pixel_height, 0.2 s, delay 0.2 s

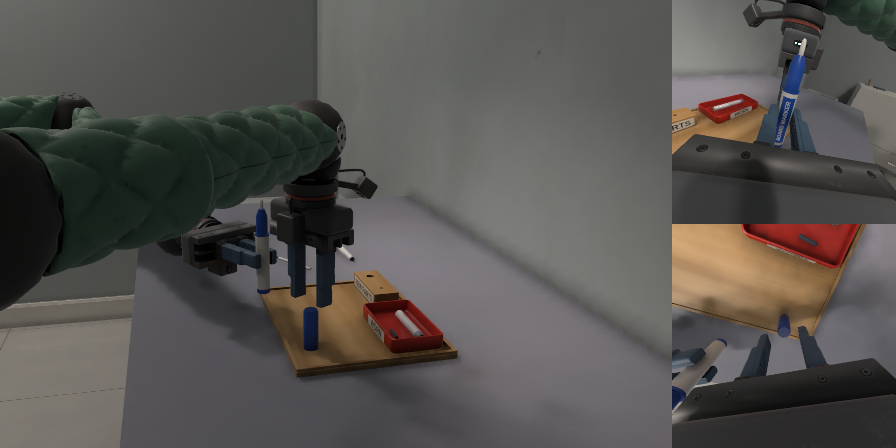R -31 322 849, 0 100 1, 71 0 -71, 40. L -104 299 925, 71 0 -71, -71 0 -71, 18. Camera 411, 0 26 97, 100 -1 0

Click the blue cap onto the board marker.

R310302072499500500494 L260257111500500500482
